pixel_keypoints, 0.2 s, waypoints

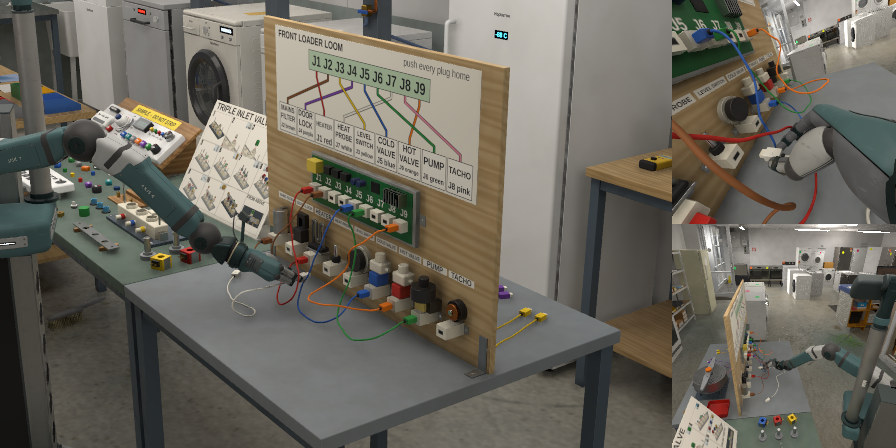R -92 126 2421, 73 32 60, 50 35 -79, 5, tips 16 33 124, 16 60 126, 7 45 63. Base. Camera 995, -1 -94 -33

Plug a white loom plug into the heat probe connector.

R432553506468572506471576508t500516495i502483494m500500501 B500500500
